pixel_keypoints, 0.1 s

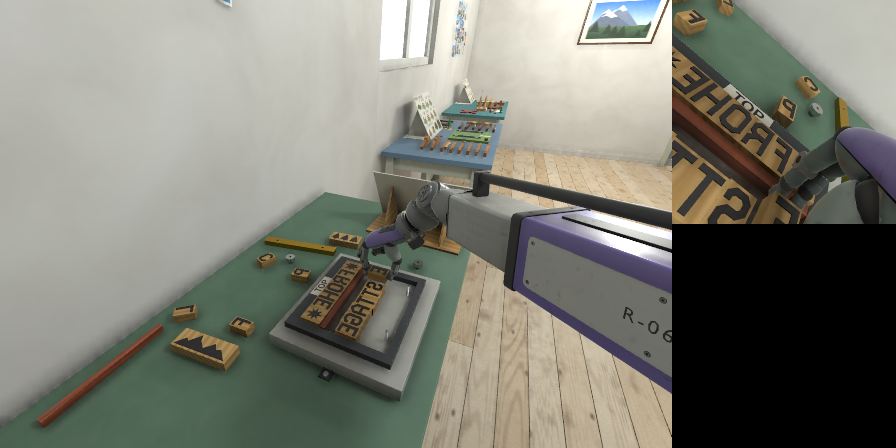R 99 114 760, 1 88 48, -89 -21 40, 40, tips 15 17 122, 24 72 123, 6 72 123, -8 28 65, -17 31 56. Base. Camera 536, -1 -88 -48

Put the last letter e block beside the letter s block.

R543514510549581514532574506t501519495i499490498m500490497r500500499l501500501 B500500500
